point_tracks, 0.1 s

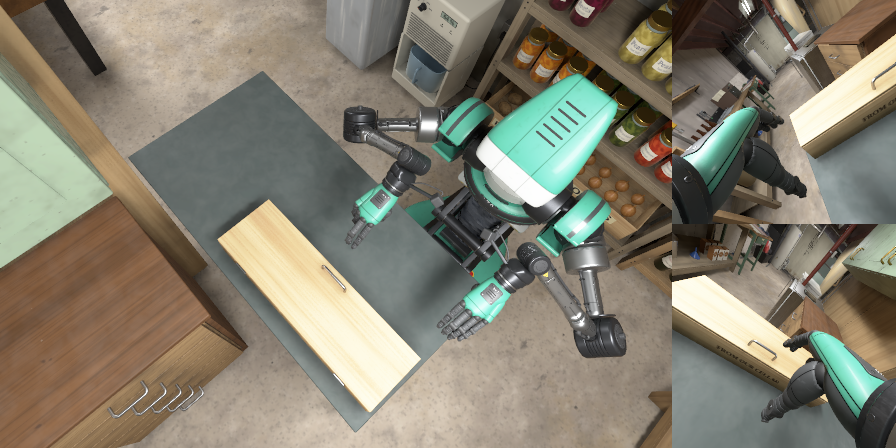R 81 17 1117, -20 50 84, -70 53 -48, 96, tips 15 -13 123, 23 105 125, 6 106 125, -10 40 66, -21 39 60. L 291 215 1044, -29 54 79, 71 -44 55, 96, tips 15 12 123, 21 -104 125, 4 -106 126, -13 -107 122, -28 -104 102. Base. Camera 1264, 5 -37 -93
0: (379.6, 204.6, 1.016)
1: (381.1, 217.7, 1.145)
2: (351.1, 241.9, 1.089)
3: (0.015, -0.013, 0.123)
4: (0.023, 0.105, 0.125)
5: (0.006, 0.106, 0.125)
6: (-0.010, 0.040, 0.066)
7: (-0.021, 0.039, 0.060)
10: (483.3, 291.5, 0.949)
11: (468.5, 299.1, 1.076)
12: (441.8, 325.6, 1.012)
13: (0.015, 0.012, 0.123)
14: (0.021, -0.104, 0.125)
15: (0.004, -0.106, 0.126)
16: (-0.013, -0.107, 0.122)
17: (-0.028, -0.104, 0.102)
base: (0.000, 0.000, 0.000)

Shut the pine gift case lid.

done
